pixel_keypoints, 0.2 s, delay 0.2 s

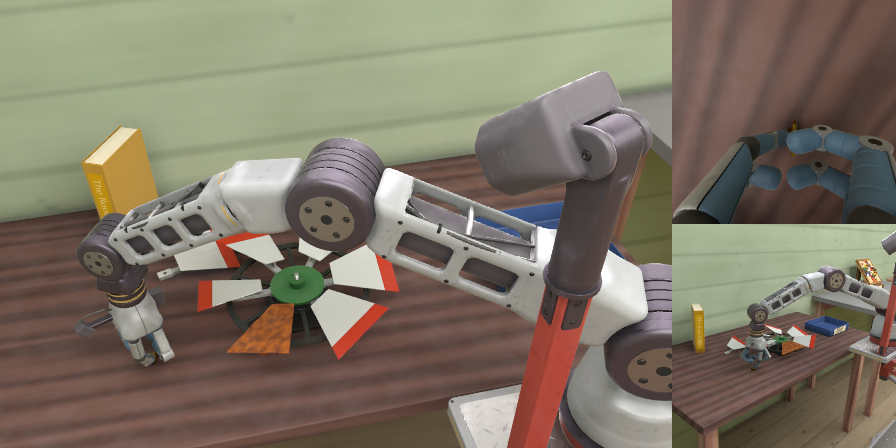R -322 228 1101, 3 78 63, -59 -49 64, 0, tips 0 0 146, 18 11 108, -18 11 108, -18 -11 108. Base. Camera 884, -4 -78 -63

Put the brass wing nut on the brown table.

R297623507t500499500i500500500m500500500r500501500 B500500500
